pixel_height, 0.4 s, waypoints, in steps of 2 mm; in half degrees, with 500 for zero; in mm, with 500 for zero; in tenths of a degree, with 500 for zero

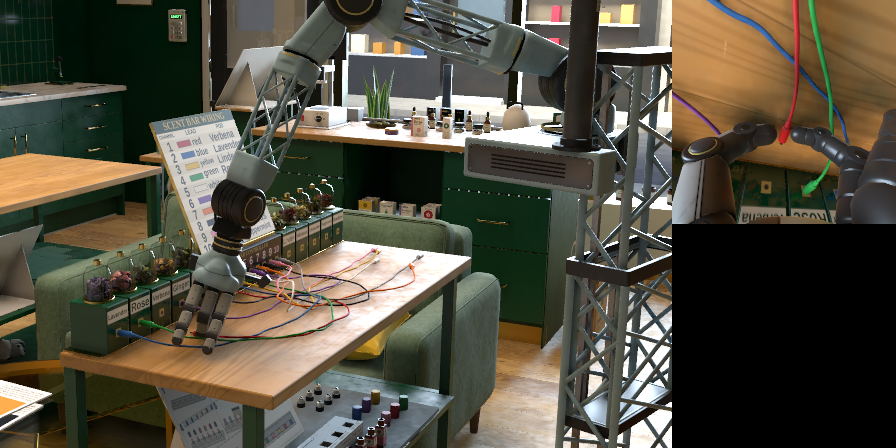R -255 681 1992, -25 97 -4, -8 -7 -99, 16, tips 0 -21 157, 30 125 157, 0 18 160, -30 125 157. Base. Camera 1569, 0 22 98, 100 -2 0

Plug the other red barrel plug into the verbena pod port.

R207334443500500500499t500500500i500500500m500500500r500499500 B500500500
